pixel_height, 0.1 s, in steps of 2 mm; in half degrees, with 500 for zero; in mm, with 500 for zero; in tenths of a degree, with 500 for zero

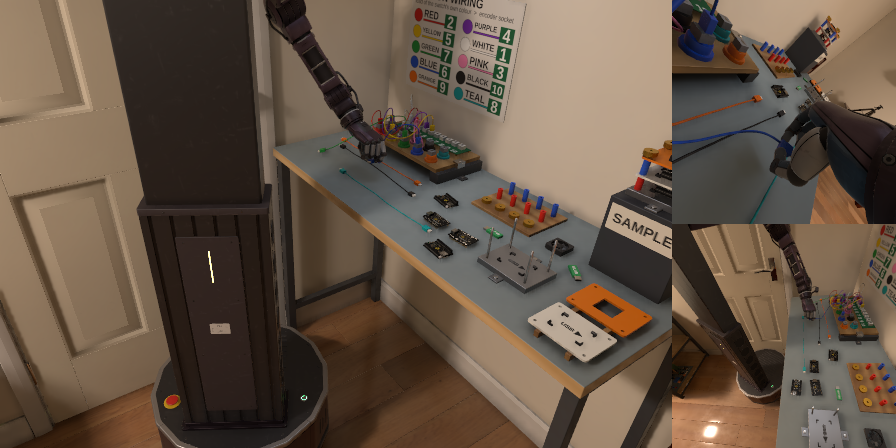R 105 593 1265, 9 98 -16, 76 -17 -63, 3, tips 15 28 90, 15 49 92, 5 38 53, -8 35 47, -18 35 43. Base. Camera 1446, 0 53 85, 100 -1 0

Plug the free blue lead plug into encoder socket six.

R386173423502473499497t502517490i504483488m500500500r499501499l501499500 B500500500
